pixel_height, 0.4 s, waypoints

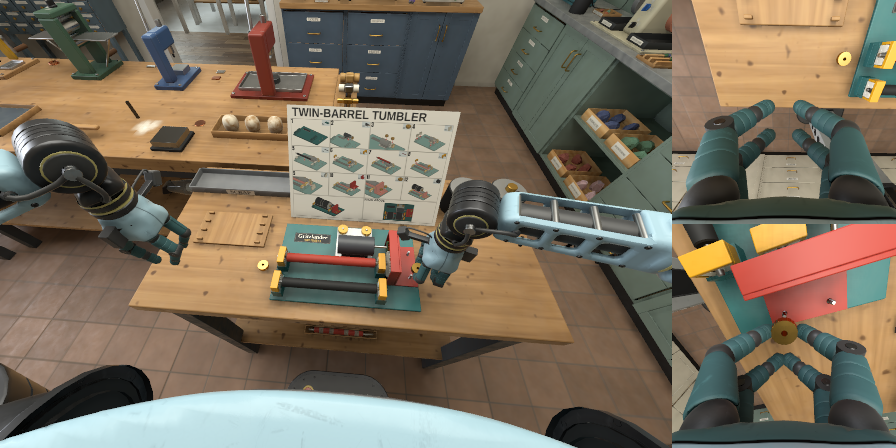R 203 505 232, -1 100 1, 34 0 94, 21, tips 19 -18 131, 19 19 131, -19 5 130, -19 -6 130. L -318 405 229, 0 100 0, 100 0 -7, 18, tips 18 17 131, 19 -17 131, -19 -17 131, -19 18 131. Base. Camera 581, 0 81 58, 100 0 0

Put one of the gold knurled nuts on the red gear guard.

R421273054500500500485t500508497i500486495m500489495r500511495 L168249176500500500499t500500500i500500500m500501500r500500500 B500500500
